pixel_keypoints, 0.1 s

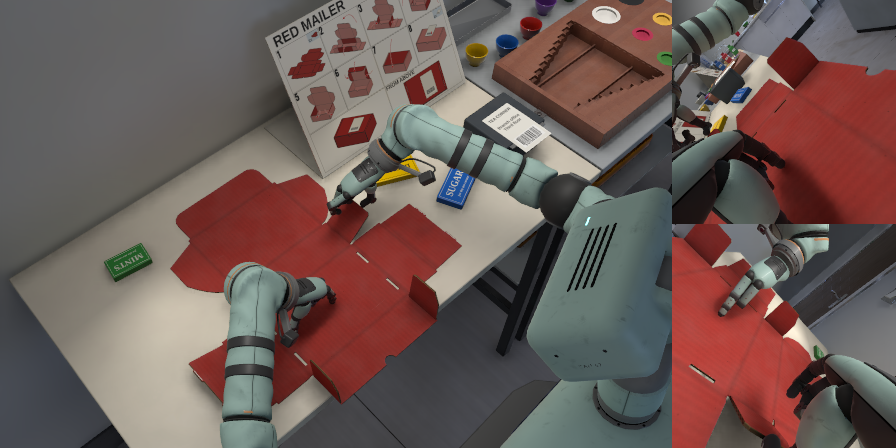R 26 -25 1347, -16 61 77, -88 27 -39, 26, tips 13 13 90, 13 65 91, 5 37 63. L -38 155 1262, 3 58 81, -74 56 -38, 55, tips 16 9 103, 13 -81 106, 5 -37 62. Base. Camera 1116, -1 -60 -80

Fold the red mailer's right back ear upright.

R516418489513479489494488490t504502499i500500500m500501499 L474582509464653510489622506t500496500i500509501m500500500 B500500500
